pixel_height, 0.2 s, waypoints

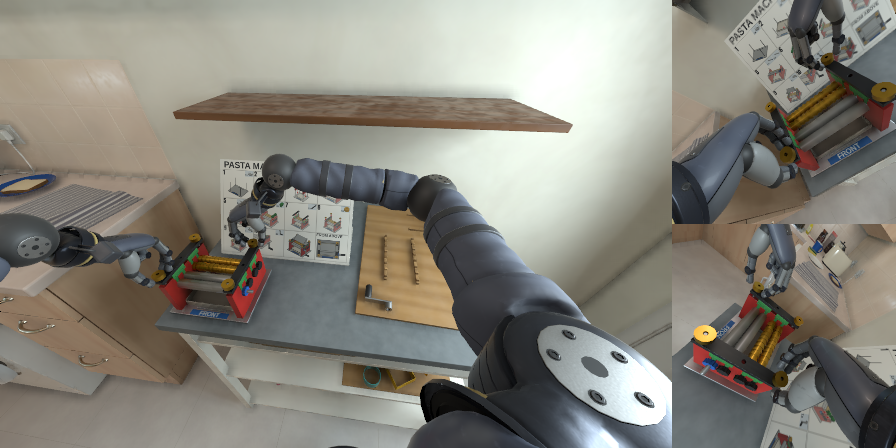R -218 404 431, 1 100 0, -99 1 16, 29, tips 15 25 124, 24 69 125, 6 69 125, -10 40 65, -22 40 57. L -400 404 325, 0 100 0, -16 0 -99, 28, tips 15 -25 125, 24 -69 126, 6 -68 125, -10 -40 62, -21 -39 57. Base. Head -33 39. Camera 546, 0 63 78, 100 0 0

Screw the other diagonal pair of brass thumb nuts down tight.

R251240142500457500499t500501500m500500500r500500501l500500502 L156273142500457500499t499500500i500500500m500500500r500500502l500499502 B500500500 E501500
